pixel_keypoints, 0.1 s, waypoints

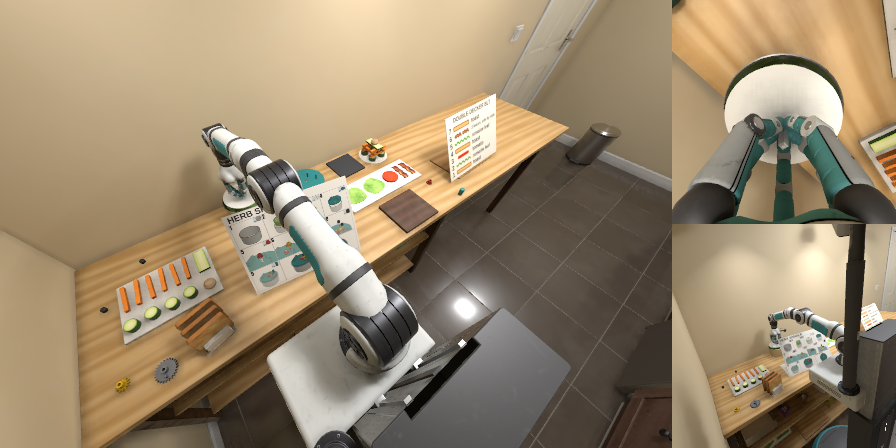R -389 -131 973, 0 61 79, -84 43 -33, 6, tips 0 -10 146, 9 -3 147, 6 9 146, -8 10 146, -11 -4 147. Base. Camera 1662, 0 -61 -79

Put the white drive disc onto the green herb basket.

R396417505407451502404453506t502513492i490503494m490488490r511483487l516506490 B500500500
